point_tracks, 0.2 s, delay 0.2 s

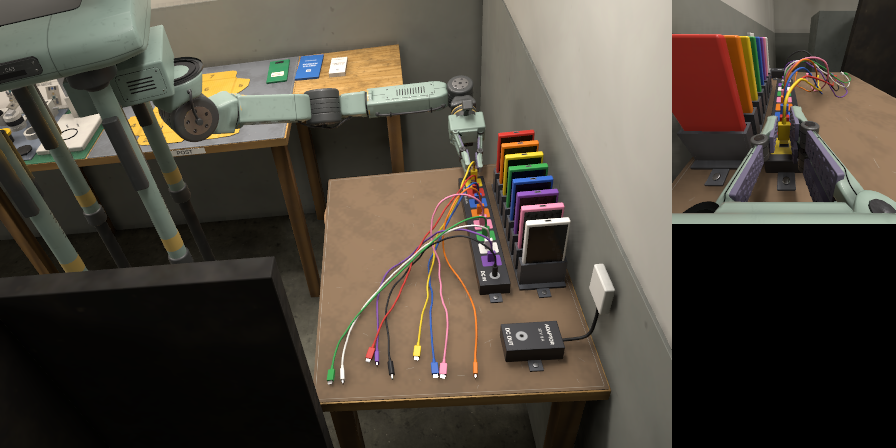R 324 -140 1342, 0 82 -57, -99 9 13, 15. Base. Camera 1665, -15 -74 -66
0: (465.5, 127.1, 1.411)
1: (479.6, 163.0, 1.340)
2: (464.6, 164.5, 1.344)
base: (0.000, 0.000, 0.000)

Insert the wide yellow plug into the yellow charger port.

0: (465.3, 129.5, 1.416)
1: (476.2, 165.8, 1.346)
2: (467.6, 166.6, 1.349)
